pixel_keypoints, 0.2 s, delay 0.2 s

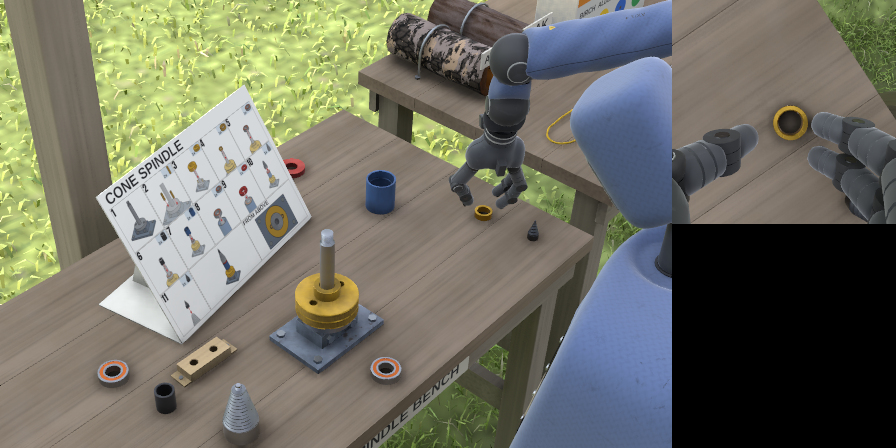R 294 -56 2051, -4 59 80, 99 -10 12, 42, tips 0 -33 176, 15 32 178, -15 32 178. Base. Camera 1297, 1 -78 -62

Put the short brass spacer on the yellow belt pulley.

R651395524628469513661465514t500500500i500500500m500500500 B500500500
